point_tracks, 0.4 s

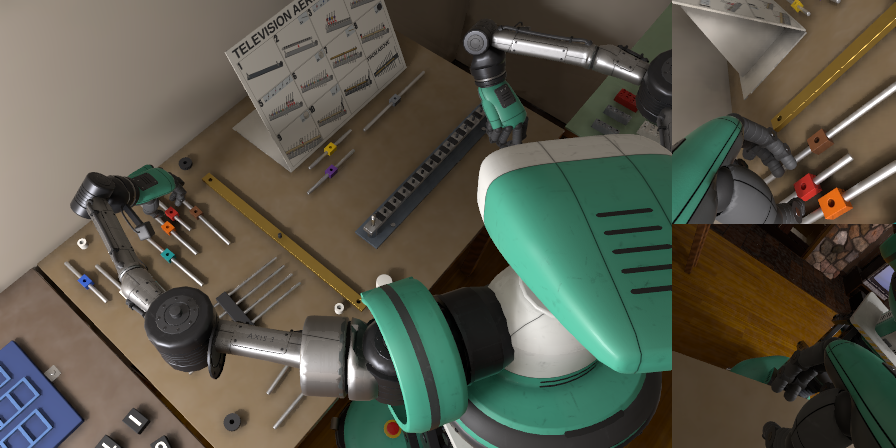R 340 -179 1149, 1 51 86, 56 71 -42, 28, tips 15 25 124, 24 68 125, 6 68 125, -10 40 66, -22 39 60. L -352 -38 1159, -9 37 93, -66 68 -33, 27, tips 15 -26 124, 24 -68 125, 7 -68 125, -10 -40 66, -21 -39 60. Base. Camera 1835, 0 -48 -87
0: (514.7, 95.8, 1.046)
1: (491.1, 129.3, 1.159)
2: (507.1, 144.2, 1.139)
3: (0.015, 0.025, 0.124)
4: (0.024, 0.068, 0.125)
5: (0.006, 0.068, 0.125)
6: (-0.010, 0.040, 0.066)
7: (-0.022, 0.039, 0.060)
10: (154.0, 179.5, 1.047)
11: (157.9, 212.3, 1.151)
12: (174.9, 197.3, 1.166)
13: (0.015, -0.026, 0.124)
14: (0.024, -0.068, 0.125)
15: (0.007, -0.068, 0.125)
16: (-0.010, -0.040, 0.066)
17: (-0.021, -0.039, 0.060)
base: (0.000, 0.000, 0.000)

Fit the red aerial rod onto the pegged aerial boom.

0: (514.8, 95.8, 1.046)
1: (491.2, 129.3, 1.159)
2: (507.1, 144.1, 1.139)
6: (-0.010, 0.041, 0.066)
7: (-0.021, 0.039, 0.059)
10: (158.0, 185.9, 1.068)
11: (161.4, 217.6, 1.172)
12: (178.1, 202.7, 1.187)
14: (0.024, -0.068, 0.126)
16: (-0.010, -0.040, 0.065)
base: (0.000, 0.000, -0.001)
